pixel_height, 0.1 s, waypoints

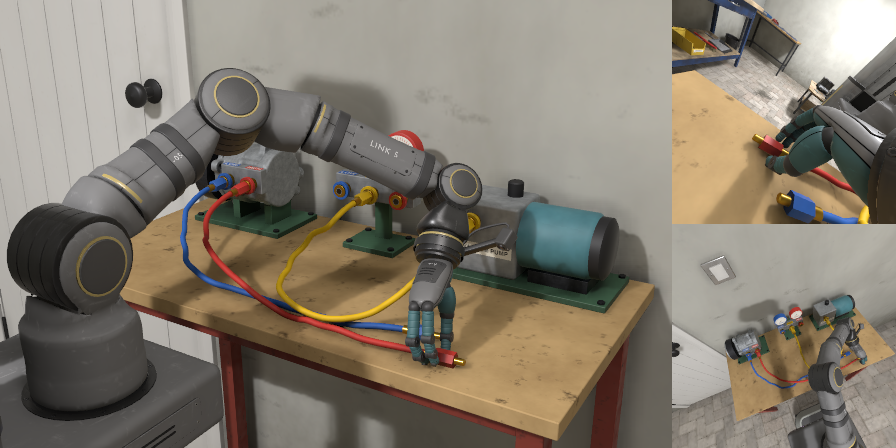R 115 498 880, 11 97 -22, -59 -12 -80, 23, tips 13 21 105, 18 57 105, 4 57 105. Base. Camera 513, -1 35 94, 100 2 0

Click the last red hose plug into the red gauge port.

R436352013500499500479t500504500i500494500m500494500 B500500500
